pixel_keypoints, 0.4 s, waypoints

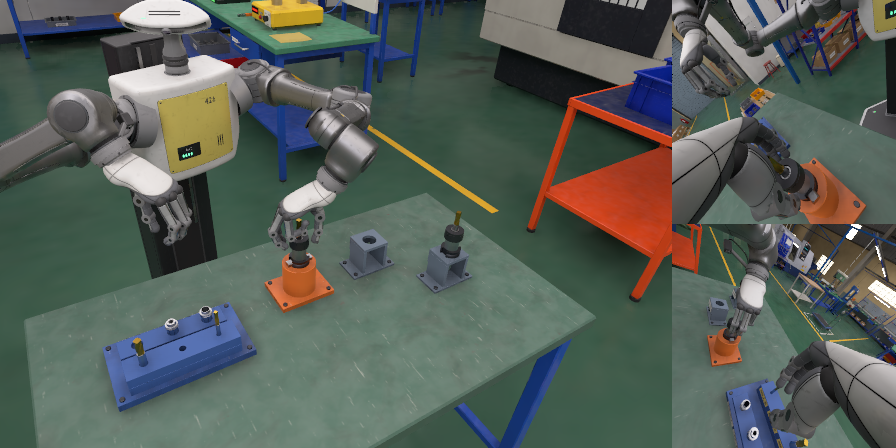R -308 7 865, -4 81 59, 94 23 -25, 30, tips 15 28 134, 25 74 135, 7 74 135, -11 74 131. L -79 32 1022, -3 81 59, 96 -14 25, 51, tips 13 -17 134, 26 -84 135, 7 -84 135, -10 -44 70. Base. Camera 774, 4 -81 -58

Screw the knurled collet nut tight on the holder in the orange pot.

R318417501318499501343509500t500500499i500500500m500500500r500500500 L462449501469508516454532486t500499500i500500500m500499500r500500501 B500500500
